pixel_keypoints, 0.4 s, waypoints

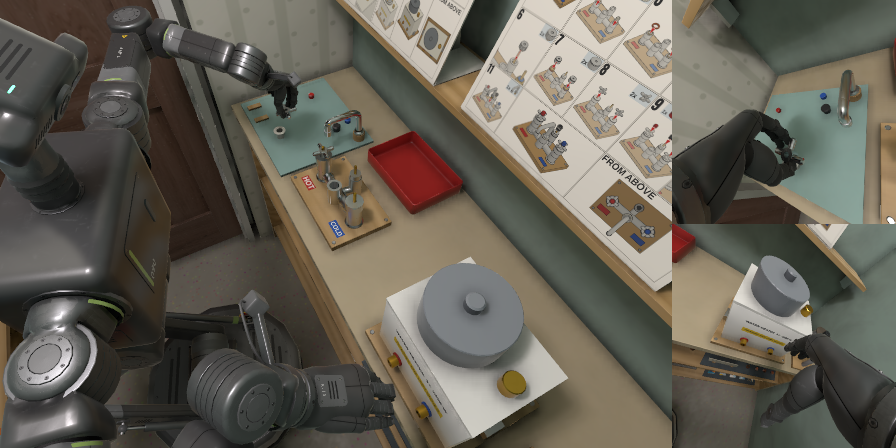R 7 246 556, 2 57 82, 99 -15 8, 96, tips 15 -12 123, 21 106 124, 4 106 125, -13 107 122, -28 104 102. L -133 -311 1063, 3 57 82, -37 77 -52, 25, tips 15 -26 124, 24 -64 125, 7 -67 125, -10 -43 56, -22 -42 51. Base. Camera 834, -2 -57 -82

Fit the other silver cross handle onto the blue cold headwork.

R504727501464768500545746501t500500500 L477309392477376405483364400t501488497i500505499m500505498r500500500l500500500 B500500500
